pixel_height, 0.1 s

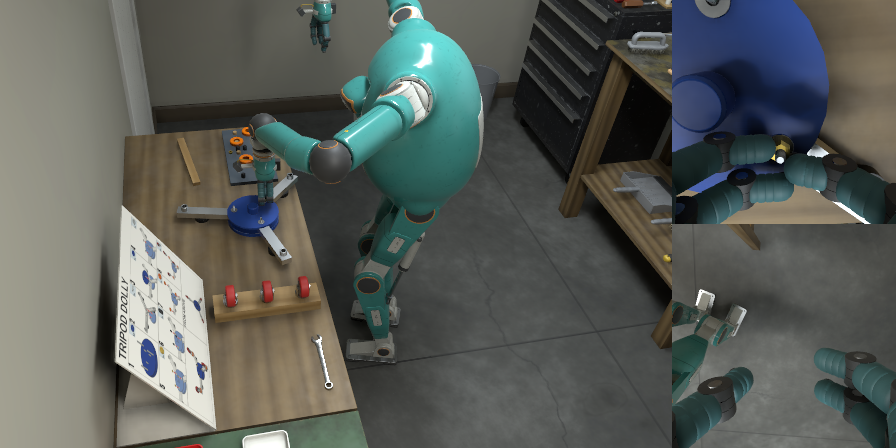R -2 977 2022, 0 100 0, -35 0 94, 40, tips 0 -29 145, 12 28 146, -12 28 146. L -137 1148 1407, 1 100 0, -9 0 100, 0, tips 0 9 130, 12 -13 131, -12 -1 128. Base. Camera 1187, 3 66 75, 100 -5 0

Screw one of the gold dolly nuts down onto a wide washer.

R320043210500500500499t500500500i500500500m500501500 L264198038500474501501t500502500i500498500m500498500
